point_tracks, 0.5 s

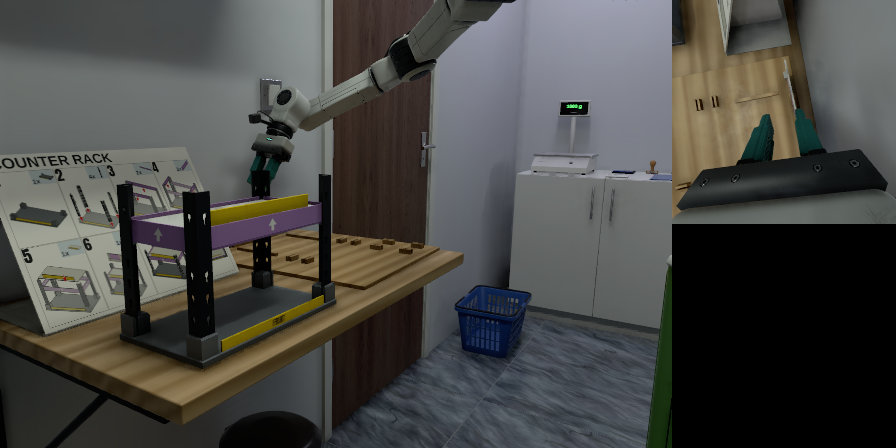R -195 -108 1373, -35 92 -19, -82 -21 53, 32. Base. Camera 318, 0 -98 -18
0: (275.6, 138.5, 1.395)
1: (265.8, 182.3, 1.359)
2: (250.3, 178.8, 1.387)
base: (0.000, 0.000, 0.000)

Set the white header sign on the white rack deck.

0: (274.3, 149.3, 1.425)
1: (265.6, 193.3, 1.395)
2: (250.4, 189.4, 1.422)
